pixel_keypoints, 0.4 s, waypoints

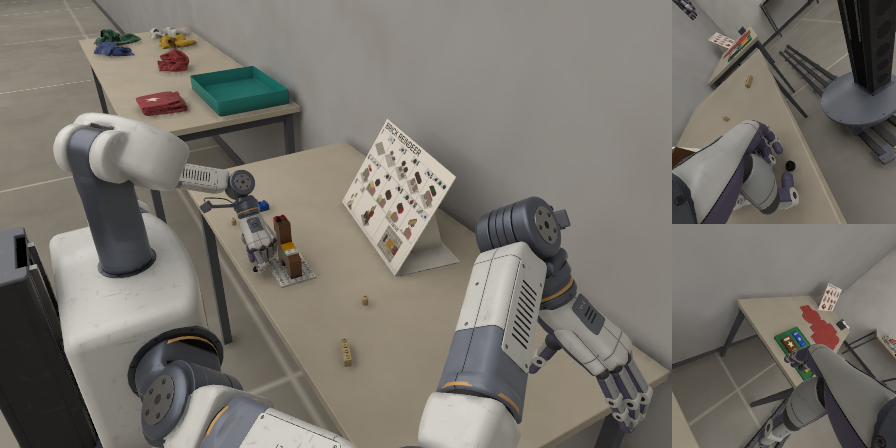R 302 201 660, 2 85 53, 80 30 -52, 96, tips 15 -12 123, 21 106 124, 4 106 125, -13 107 122, -28 104 102. L -211 114 1421, 2 85 53, -50 -45 74, 17, tips 17 -25 107, 17 -69 108, 6 -44 74, -10 -40 66, -22 -39 59. Base. Camera 853, -2 -85 -53

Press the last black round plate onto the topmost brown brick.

R764630500695710499792772500 L416511504418563502422571506t500495499i500505500m500500500r500500500l500500500 B500500500
